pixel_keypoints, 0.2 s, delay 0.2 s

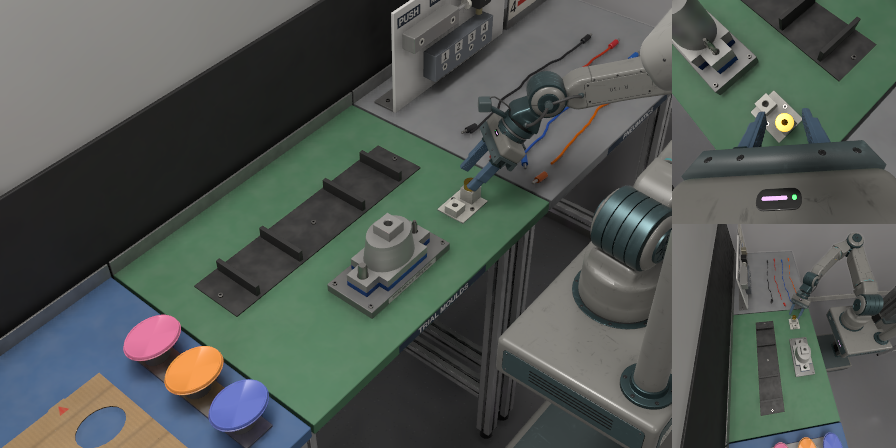R 270 -98 1881, -56 65 51, -13 -68 72, 51. Base. Camera 1307, -6 -72 -69

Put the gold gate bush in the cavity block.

R672372506637450506629416506 B500500500
